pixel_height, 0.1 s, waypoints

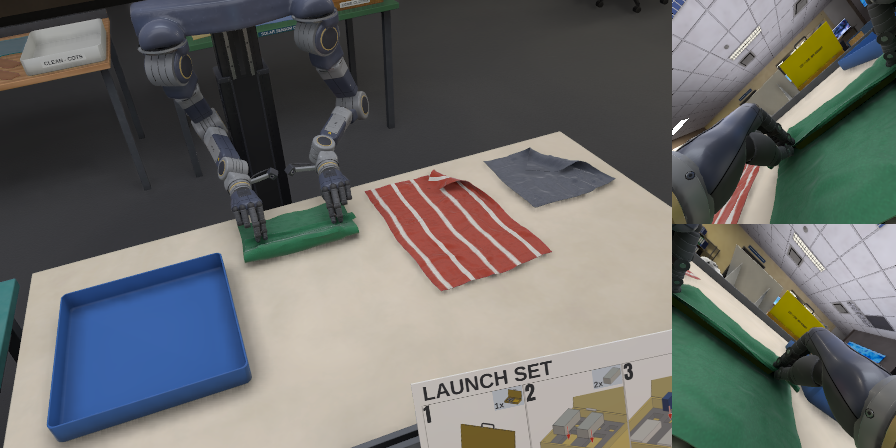R -281 878 1129, 18 74 -64, 30 -66 -68, 0, tips 14 40 126, 24 49 125, 5 51 126, -10 43 56, -22 42 51. L -86 880 1183, 18 75 -64, -10 66 74, 0, tips 15 -39 125, 24 -50 125, 5 -49 126, -11 -43 56, -22 -42 51. Base. Camera 916, -6 60 79, 100 10 0

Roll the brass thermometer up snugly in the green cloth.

R259236037501500501500t502522493i497491497m501492496r500500500l500500500 L336217036500500499500t501481494i498506497m500508496r500500500l501501501 B500501500
